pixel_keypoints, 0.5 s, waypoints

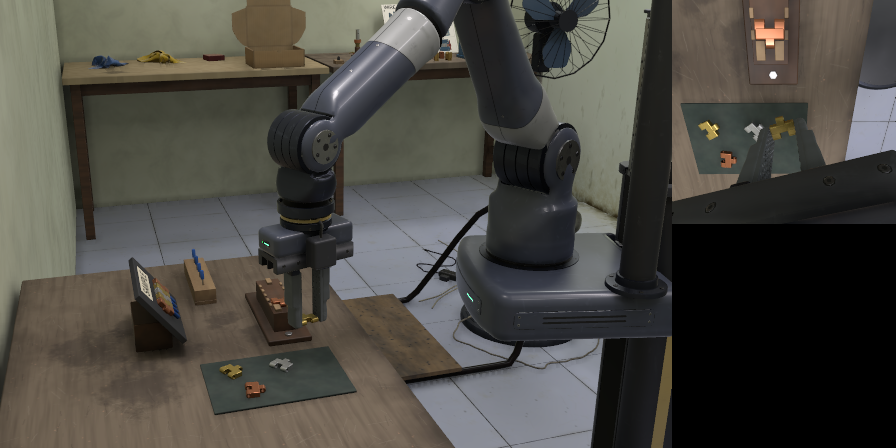R -36 114 1007, 0 95 32, 83 -18 53, 26. Camera 490, 0 -95 -32

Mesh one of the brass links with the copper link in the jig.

R458464526459604519461587530
